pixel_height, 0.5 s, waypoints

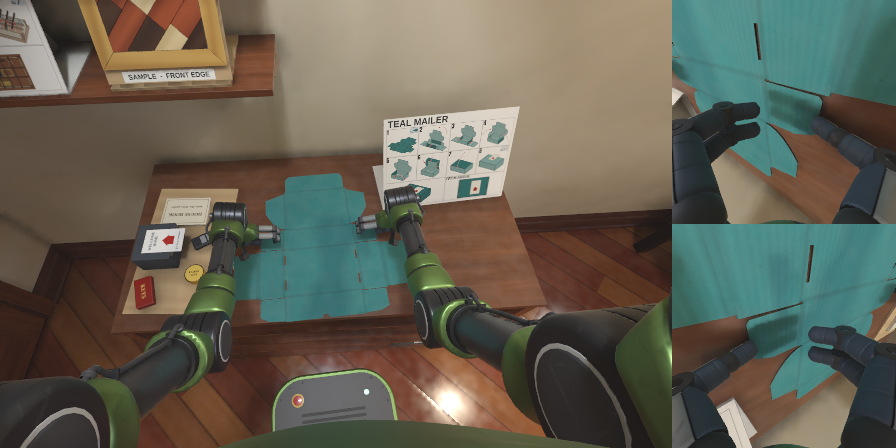R 102 934 504, -55 83 9, -83 -53 -18, 50, tips 0 -35 130, 12 32 131, -12 32 131. L -211 935 469, 51 83 20, -85 52 0, 51, tips 0 36 131, 12 -31 131, -12 -31 131. Base. Camera 959, 0 87 49, 100 0 0

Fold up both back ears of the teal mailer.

R355223080499499506491t500510498i500499500m500499500 L278231079501501494489t500489497i500500500m500500500 B500500500
